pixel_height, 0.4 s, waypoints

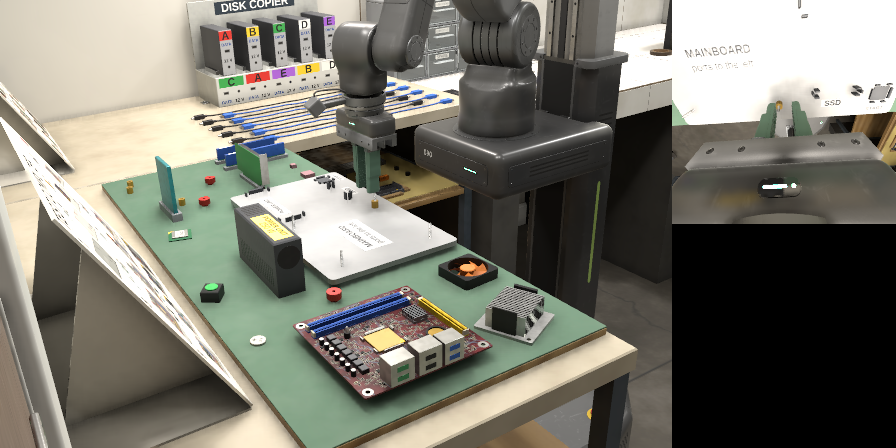R 29 413 1089, 0 100 0, -50 0 86, 22. Base. Camera 483, -2 41 91, 100 6 0

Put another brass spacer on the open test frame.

R285167082500485500506 B500500500
